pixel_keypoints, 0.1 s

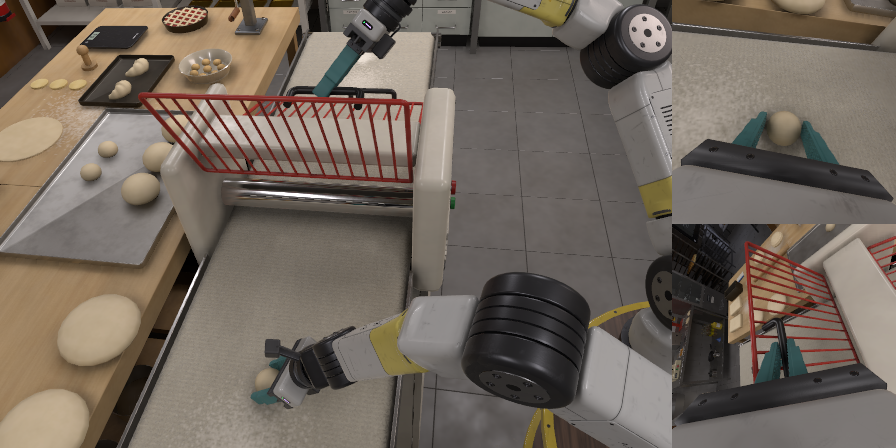R -21 -227 915, -61 71 35, 19 -30 94, 14. L -127 295 1010, -53 36 77, 41 -68 61, 59. Camera 936, -9 -69 -72

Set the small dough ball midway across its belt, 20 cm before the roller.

R533209504488297513490296498 L462717500441708498422757502
